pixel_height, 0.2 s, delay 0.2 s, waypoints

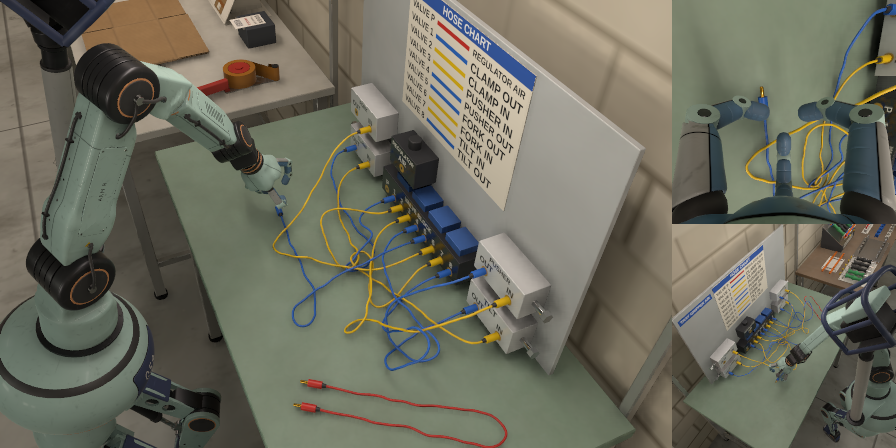R -141 1035 1182, 34 87 36, 93 -26 -25, 36, tips 0 -26 133, 22 13 132, -23 13 132. Base. Camera 1105, 0 70 72, 100 0 0

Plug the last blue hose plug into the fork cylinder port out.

R275199047482557530499t500500500i500500500m501500501 B500500500
